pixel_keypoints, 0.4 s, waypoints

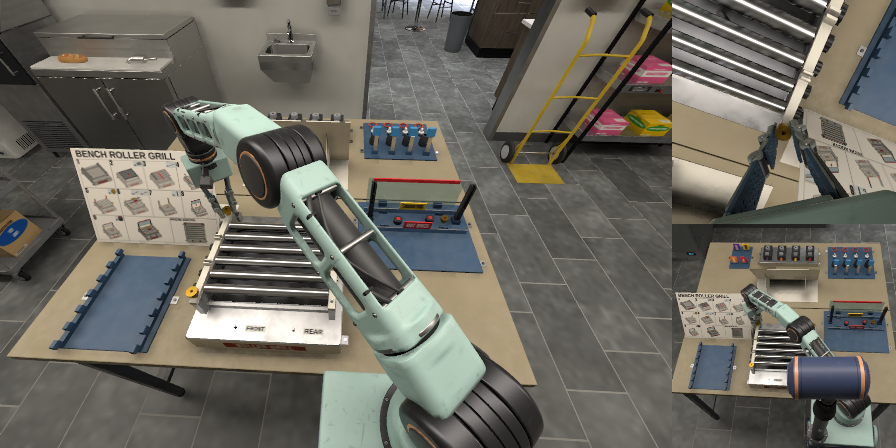R -317 -45 774, -2 64 77, -83 42 -37, 23. Base. Head 3 50. Camera 716, 0 -65 -76

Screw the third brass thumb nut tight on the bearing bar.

R377428500396480483386475514 B500500500
